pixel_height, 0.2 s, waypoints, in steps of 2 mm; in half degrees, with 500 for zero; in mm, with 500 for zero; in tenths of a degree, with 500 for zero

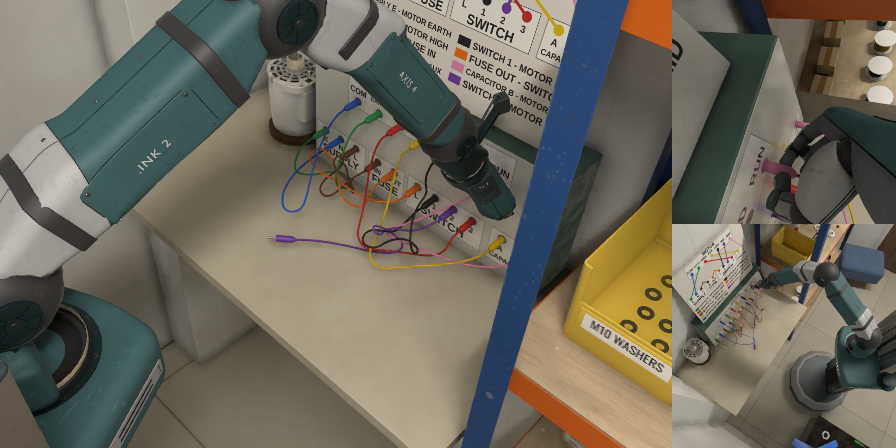R 243 739 847, 11 59 80, 55 64 -54, 1, tips 16 36 105, 19 58 109, 6 45 63. Base. Camera 1717, 1 70 72, 100 -1 0

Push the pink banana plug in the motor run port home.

R487187489500500500507t500494502i500505500m500500500 B500500500
